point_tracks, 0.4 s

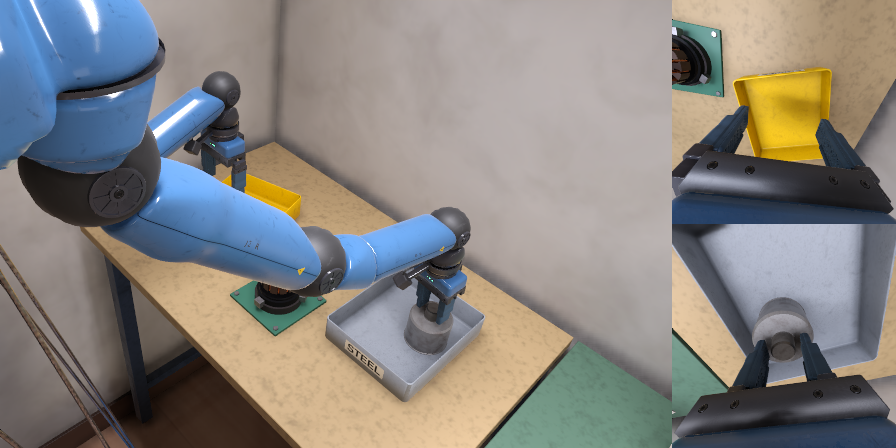R 195 169 1182, -1 72 69, -63 -54 56, 44. L -250 -93 1310, -10 77 63, -71 -50 50, 94. Base. Camera 1810, 10 -77 -63
0: (439.8, 267.0, 1.099)
1: (443.7, 317.3, 1.163)
2: (420.7, 297.4, 1.200)
10: (221.5, 134.5, 1.234)
11: (207.3, 169.5, 1.338)
12: (238.6, 193.3, 1.281)
base: (0.000, 0.000, 0.000)

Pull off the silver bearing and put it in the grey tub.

0: (437.3, 253.0, 1.080)
1: (441.5, 304.7, 1.145)
2: (417.7, 285.0, 1.181)
10: (221.6, 134.5, 1.234)
11: (207.4, 169.5, 1.338)
12: (238.7, 193.4, 1.281)
